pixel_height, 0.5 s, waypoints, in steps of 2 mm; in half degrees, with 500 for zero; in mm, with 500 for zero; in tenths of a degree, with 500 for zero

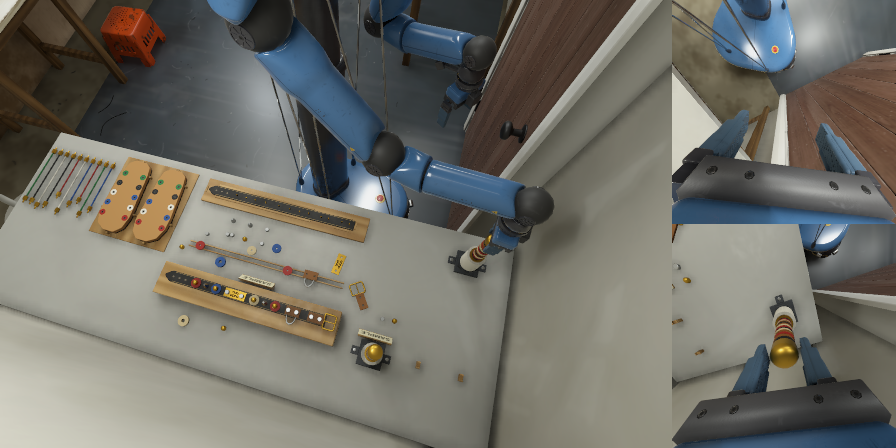R 358 919 291, 0 100 0, 40 0 92, 44. L 310 929 689, 0 100 0, 80 0 59, 94. Base. Camera 1953, -4 94 35, 100 4 0

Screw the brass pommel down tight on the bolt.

R492240518500374500500 L454112512 B500500500
